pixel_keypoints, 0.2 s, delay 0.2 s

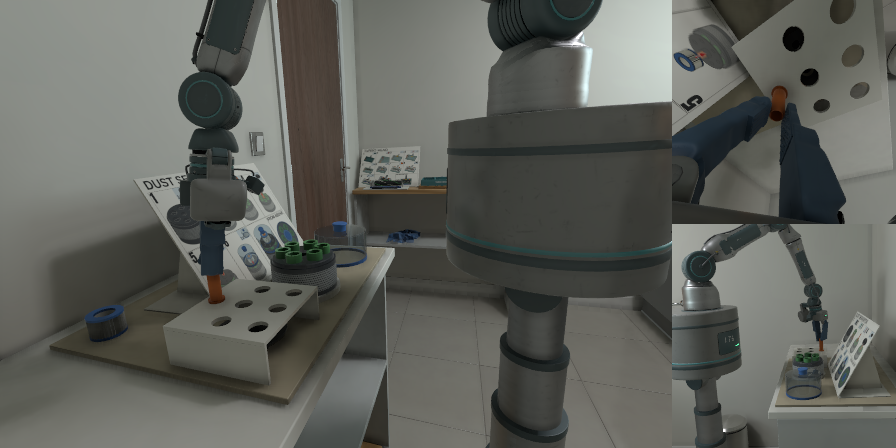R -198 68 533, -7 98 18, 43 19 -89, 18. Base. Camera 1177, -6 -97 -23

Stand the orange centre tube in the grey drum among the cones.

R373416485374527483376534492 B500500500
